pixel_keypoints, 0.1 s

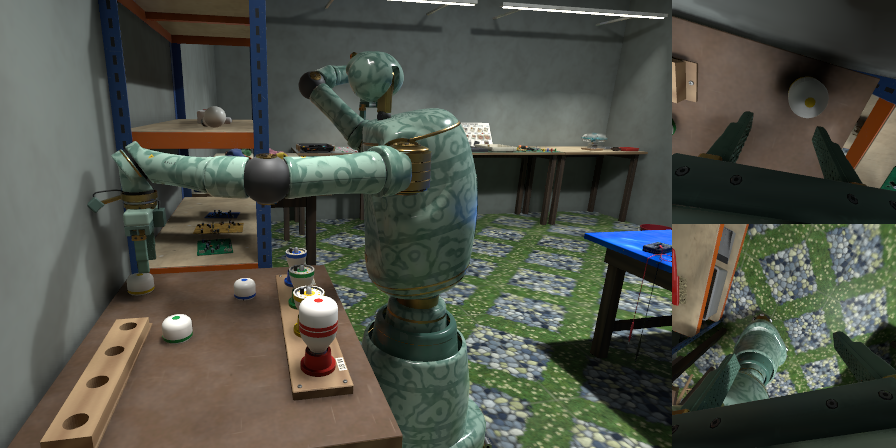R 141 -377 1633, -2 96 26, 65 -19 74, 110. L -409 79 909, -1 96 27, -23 -27 94, 70. Base. Camera 411, 2 -96 -27

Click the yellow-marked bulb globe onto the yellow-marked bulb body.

R536306500 L298479523309547520300568522 B500500500
